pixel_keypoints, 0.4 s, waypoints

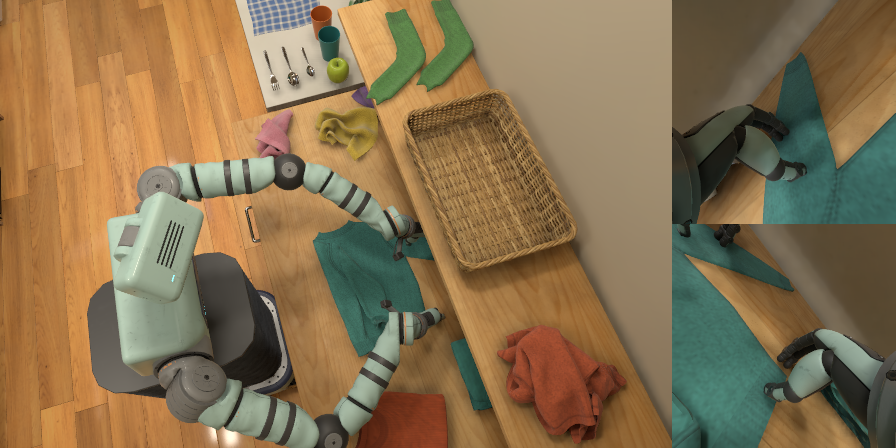R 242 266 1306, 3 38 92, 92 -37 12, 34, tips 12 16 104, 18 63 105, 3 62 105. L 241 49 1395, 4 38 93, -96 28 -7, 45, tips 12 -11 104, 18 -68 105, 3 -68 105. Base. Camera 2130, -4 -38 -93

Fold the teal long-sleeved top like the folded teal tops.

R593631503580650503593641502t500505500i500490500m500492500 L585502502572528502588521501t500493500i500507500m500507500 B500500500
